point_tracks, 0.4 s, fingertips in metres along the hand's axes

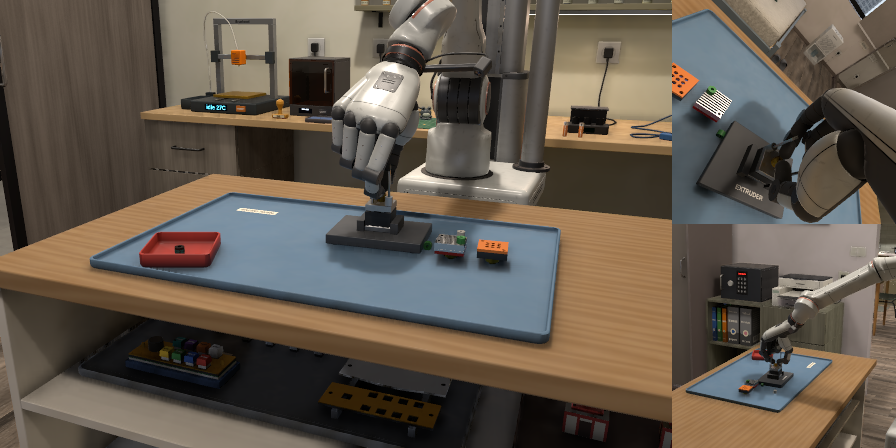R 59 -42 921, -16 92 36, -39 27 -88, 0, tips 24 53 154, 27 79 157, 9 65 89, -14 61 79, -31 60 72. Base. Camera 312, 1 -95 -30
0: (390.0, 115.8, 0.878)
1: (376.7, 193.3, 0.929)
2: (372.2, 196.4, 0.912)
3 thumb: (0.024, 0.053, 0.154)
4 index: (0.027, 0.079, 0.157)
5 middle: (0.009, 0.065, 0.089)
6 ring: (-0.014, 0.061, 0.079)
7 little: (-0.031, 0.060, 0.072)
base: (0.000, 0.000, 0.000)

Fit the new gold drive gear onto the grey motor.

0: (390.0, 117.0, 0.880)
1: (377.0, 194.1, 0.932)
2: (372.5, 197.3, 0.915)
3 thumb: (0.027, 0.066, 0.148)
4 index: (0.029, 0.066, 0.150)
5 middle: (0.009, 0.064, 0.089)
6 ring: (-0.014, 0.061, 0.080)
7 little: (-0.030, 0.060, 0.072)
